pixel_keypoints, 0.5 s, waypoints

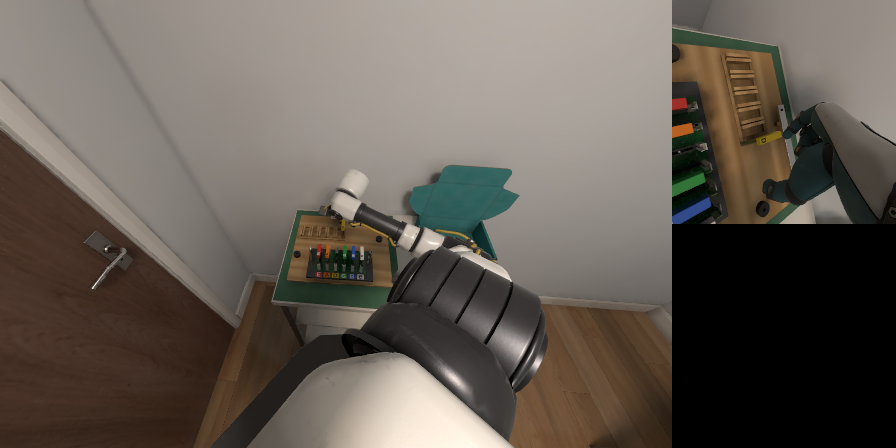R 38 -17 812, 31 65 69, -55 -47 69, 39, tips 15 10 124, 15 84 125, 6 44 74, -10 40 66, -21 39 59. Base. Head -47 49. Camera 753, 0 -65 -76

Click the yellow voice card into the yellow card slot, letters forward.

R507452537507494551507480537t500500500i500501500m500500500r500500500l500500500 B500500500
